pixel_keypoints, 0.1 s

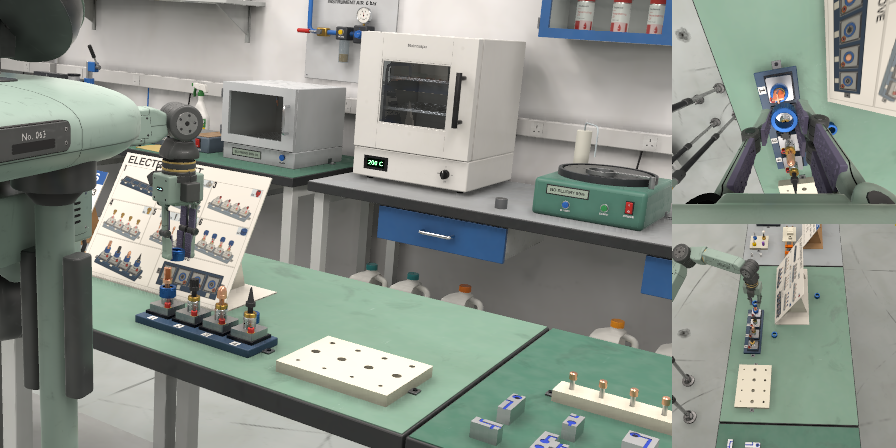R -308 47 1674, -7 97 22, 67 -12 73, 30. Base. Camera 584, 7 -97 -22

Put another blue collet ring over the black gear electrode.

R355450488347545487357539488 B500500500
